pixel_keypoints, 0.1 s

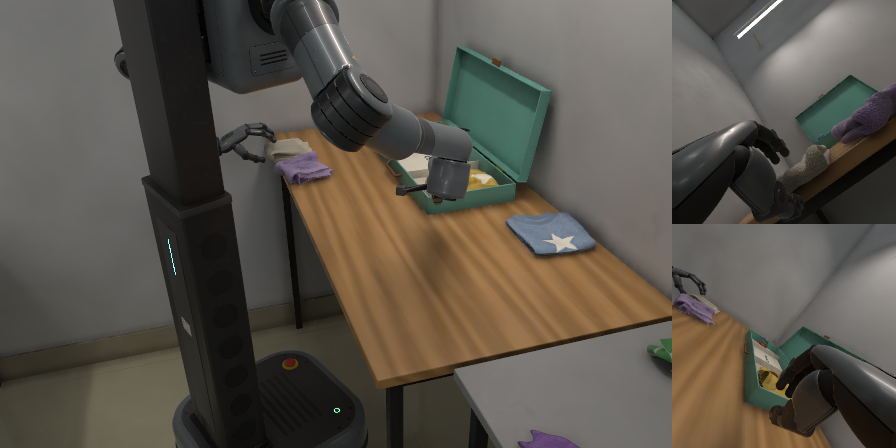R 225 -72 1379, 12 51 85, 9 -86 51, 21, tips 17 28 123, 25 66 124, 6 65 125, -14 68 121. L -210 -226 1877, 85 34 41, -47 83 30, 54, tips 17 -12 124, 27 -82 125, 6 -83 125, -16 -83 121. Base. Camera 725, -5 -87 -48

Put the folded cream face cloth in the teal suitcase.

R601401500600464499600437501i500500501m500500500r500500500 L394373505424413506436378504t500501500i500499500m500500500r500500500 B500500500
